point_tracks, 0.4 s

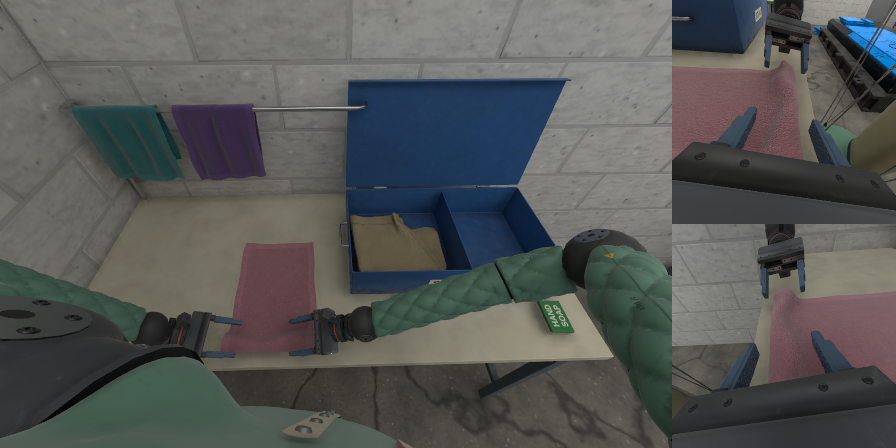R -117 315 791, -92 27 27, -10 -85 52, 74. L -283 318 789, 92 23 32, -3 85 -52, 74. Base. Head 20 49. Camera 859, 0 -65 -76
0: (332.7, 328.6, 0.759)
1: (293.5, 354.4, 0.767)
2: (292.7, 318.9, 0.816)
10: (186.4, 332.7, 0.750)
11: (229.4, 356.0, 0.764)
12: (236.9, 320.1, 0.813)
base: (0.000, 0.000, 0.000)
head: (0.351, 0.851)

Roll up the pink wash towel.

0: (331.3, 330.4, 0.766)
1: (291.6, 355.5, 0.772)
2: (292.5, 320.7, 0.826)
10: (189.6, 334.2, 0.759)
11: (232.2, 357.1, 0.769)
12: (239.3, 322.0, 0.824)
